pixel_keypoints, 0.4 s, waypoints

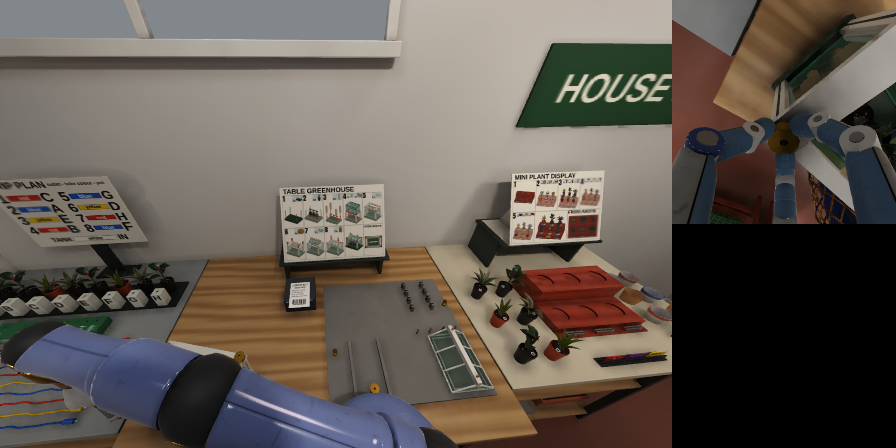R -483 401 513, -1 81 59, 99 -8 12, 19, tips 0 -17 146, 16 5 146, -16 10 146. Base. Camera 805, 0 -81 -58

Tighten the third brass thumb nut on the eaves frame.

R256728494282761497295759493t500499500i500501500m499500500 B500500500
